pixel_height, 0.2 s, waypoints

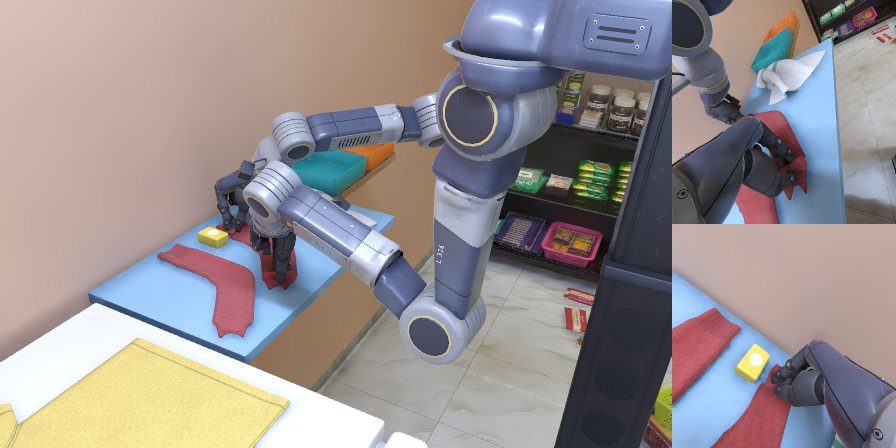R -172 598 1140, -4 100 2, -88 -4 48, 0, tips 15 40 125, 25 50 126, 6 52 126, -10 40 64, -21 39 58. L -68 599 984, -1 100 3, 8 3 -100, 8, tips 15 -24 124, 23 -47 125, 7 -48 125, -10 -40 66, -21 -39 60. Base. Camera 615, 2 46 89, 100 -5 0

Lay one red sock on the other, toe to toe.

R233225014500500500501t502519493i497492497m499492496r500500497l501500498 L280269013500500500492t501483496i498505498m499505497r500500497l501500497 B500500500
